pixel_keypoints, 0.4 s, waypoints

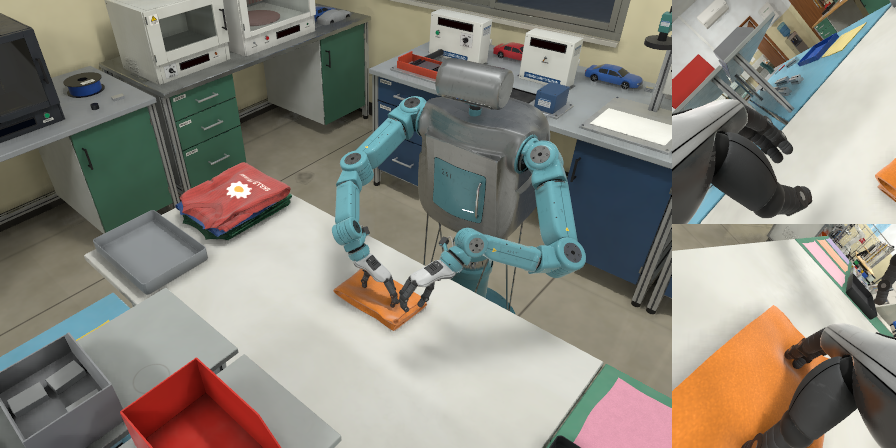R 130 208 1677, 5 80 60, 75 37 -55, 96, tips 16 -9 123, 21 108 123, 4 106 125. L 204 211 1470, -26 86 44, 83 -3 56, 41, tips 15 -19 124, 21 -74 125, 4 -75 125. Base. Camera 1204, -4 -80 -60

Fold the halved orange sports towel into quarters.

R542557502527590502557615502t501501500i500504498m501499500 L590562500583616499568619502t500500500i500499500m500500500 B484500500
